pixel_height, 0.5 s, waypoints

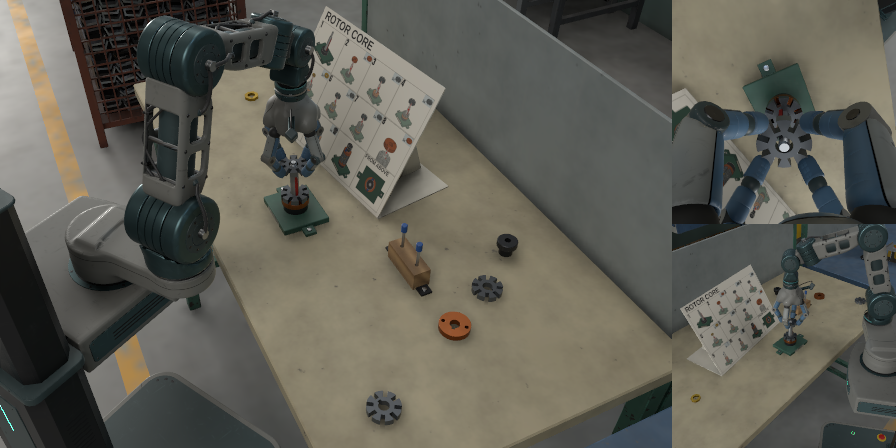R -86 893 1166, -1 100 1, -74 -2 68, 51, tips 0 -35 156, 35 0 156, 0 35 157, -35 0 156. Base. Camera 1024, 0 67 74, 100 0 0

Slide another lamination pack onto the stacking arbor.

R293173101499502499486t500527487i457500474m501456473r543500474
